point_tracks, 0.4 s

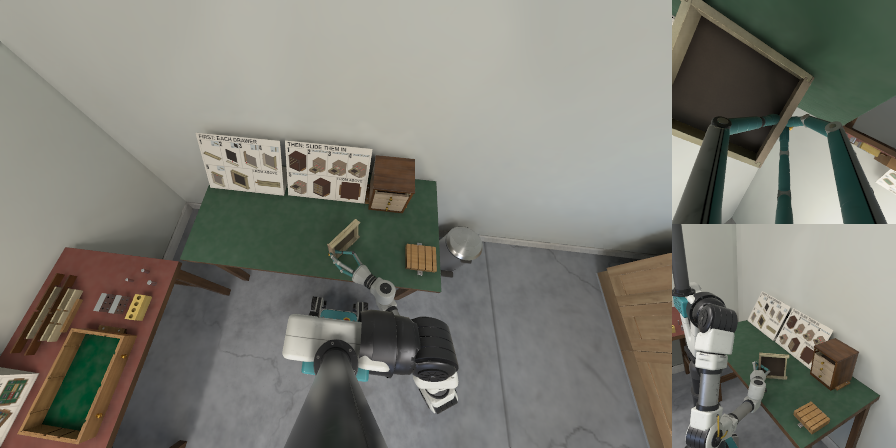R -14 140 1138, -74 -47 49, -65 70 -31, 5, tips 0 -13 197, 3 5 199, -7 5 198. Base. Camera 1181, 0 -40 -92
0: (351.8, 267.7, 1.080)
1: (333.8, 251.2, 1.142)
2: (330.2, 255.2, 1.134)
3: (0.000, -0.013, 0.197)
4: (0.003, 0.005, 0.199)
5: (-0.007, 0.005, 0.198)
base: (0.000, 0.000, 0.000)

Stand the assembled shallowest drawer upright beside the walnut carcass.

0: (349.4, 258.3, 1.060)
1: (333.9, 244.5, 1.154)
2: (325.1, 259.5, 1.125)
3: (0.000, 0.024, 0.179)
4: (-0.040, -0.025, 0.167)
5: (0.037, -0.022, 0.169)
